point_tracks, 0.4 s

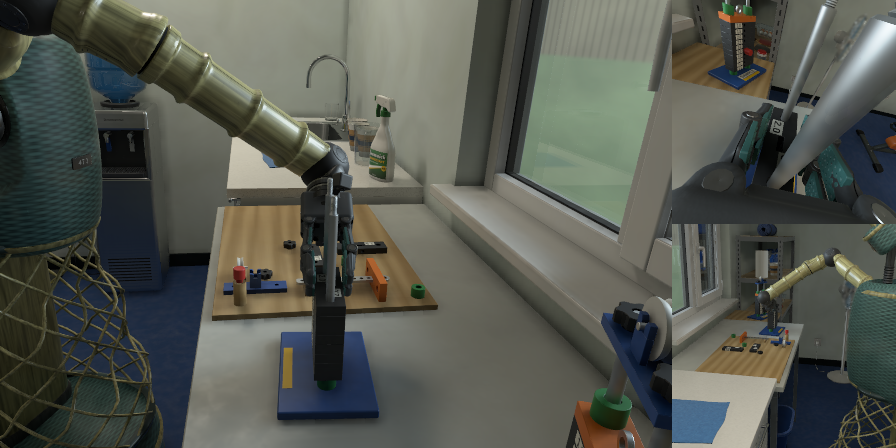R -10 75 720, 5 75 -66, -100 -1 -8, 40. Base. Camera 494, 4 -94 -35
0: (325.2, 213.4, 0.799)
1: (348.9, 275.3, 0.722)
2: (307.0, 275.4, 0.717)
base: (0.000, 0.000, 0.000)

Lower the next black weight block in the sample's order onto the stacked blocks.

0: (325.1, 212.9, 0.799)
1: (353.0, 274.8, 0.723)
2: (302.8, 275.0, 0.717)
